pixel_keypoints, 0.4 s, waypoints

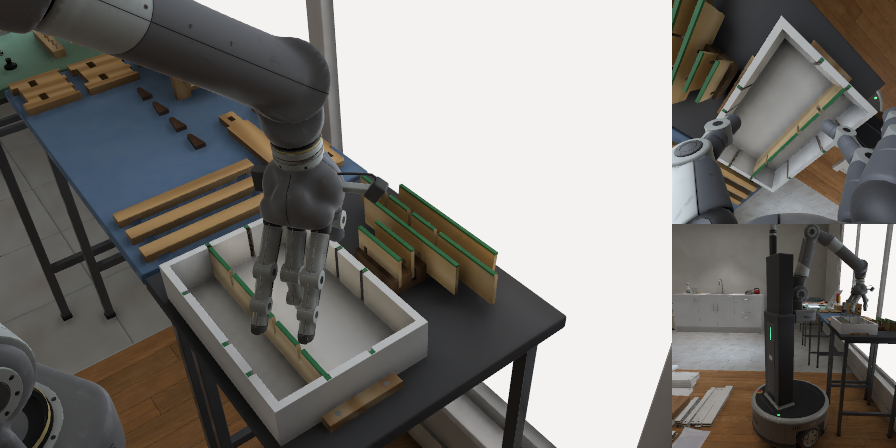R -24 53 965, 11 74 66, -31 66 -69, 111, tips 0 -72 176, 30 124 157, 0 63 178, -30 124 157. Base. Camera 800, -6 -78 -62

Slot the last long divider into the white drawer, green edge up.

R476422543489478535504552559t500513500i500500500m500481500r500500500 B500500500
